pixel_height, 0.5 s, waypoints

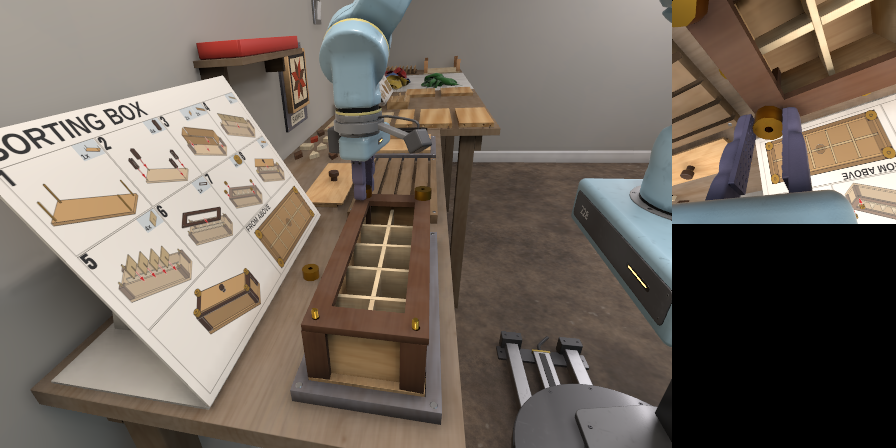R 24 212 520, 0 100 0, -43 0 -90, 24. Base. Camera 297, -3 46 89, 100 7 0

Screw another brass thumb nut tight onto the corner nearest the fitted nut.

R356188084500629499476
